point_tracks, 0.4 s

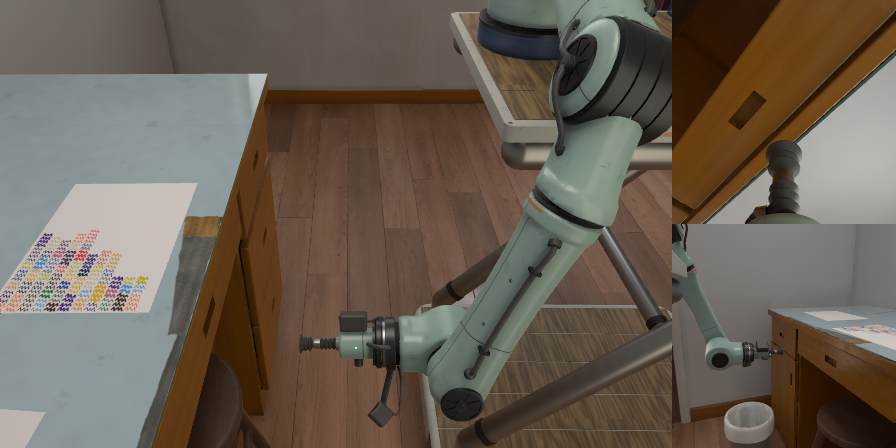R -48 161 714, -100 2 8, -8 4 -100, 40. Camera 1280, -1 -79 -61
0: (389.2, 342.5, 0.705)
1: (302.6, 337.2, 0.744)
2: (296.1, 349.0, 0.684)

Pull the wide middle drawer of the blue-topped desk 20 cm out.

0: (387.6, 349.2, 0.710)
1: (300.1, 342.3, 0.743)
2: (295.7, 355.0, 0.684)
